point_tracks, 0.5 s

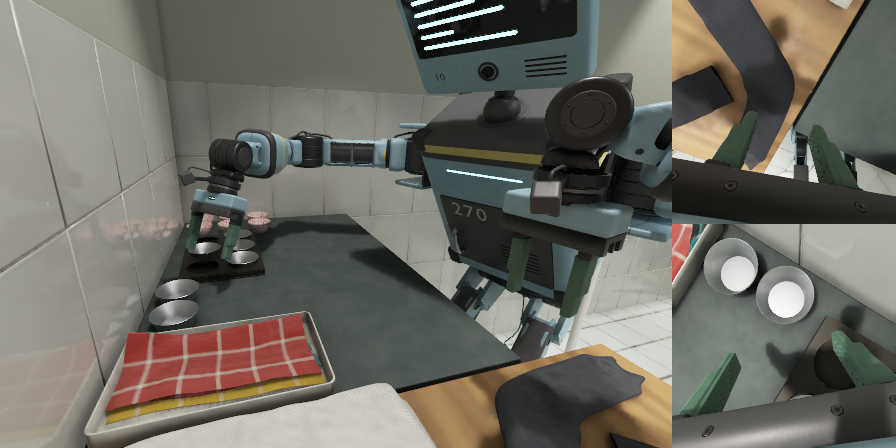R -274 53 684, -21 97 -7, -89 -17 43, 96. L 254 85 394, -3 95 30, -51 -27 82, 55. Base. Camera 357, 3 -95 -30
0: (220.8, 193.6, 0.692)
1: (227.6, 253.1, 0.659)
2: (188.9, 242.4, 0.709)
10: (563.3, 197.3, 0.358)
11: (510.8, 279.4, 0.424)
12: (573.6, 306.7, 0.363)
base: (0.000, 0.000, 0.000)

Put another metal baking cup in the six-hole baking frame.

0: (202.4, 213.4, 0.599)
1: (202.8, 283.8, 0.556)
2: (160.7, 267.9, 0.607)
10: (563.3, 197.5, 0.358)
11: (510.8, 279.5, 0.424)
12: (573.5, 306.8, 0.363)
